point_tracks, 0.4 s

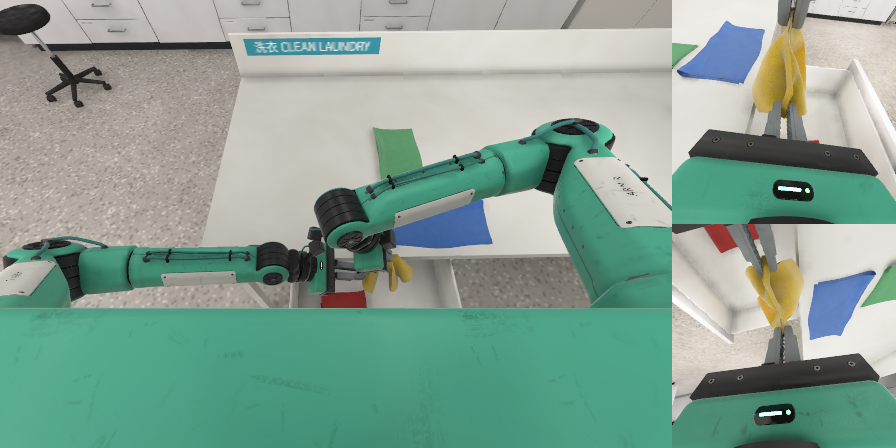R 106 66 592, 47 36 80, -1 -91 41, 3. L 54 117 674, 91 16 39, 2 91 -41, 10. Base. Head 0 60. Camera 1493, 0 -50 -87
0: (363.1, 236.1, 0.496)
1: (385.9, 259.7, 0.587)
2: (384.9, 249.1, 0.597)
10: (310.6, 266.7, 0.628)
11: (357.8, 277.8, 0.668)
12: (357.2, 265.7, 0.681)
base: (0.000, 0.000, 0.000)
head: (0.001, 1.049)

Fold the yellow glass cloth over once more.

0: (362.2, 235.7, 0.495)
1: (386.1, 258.4, 0.586)
2: (385.2, 249.4, 0.595)
10: (311.7, 266.9, 0.633)
11: (359.5, 276.7, 0.670)
12: (358.9, 266.2, 0.681)
head: (0.001, 1.046)
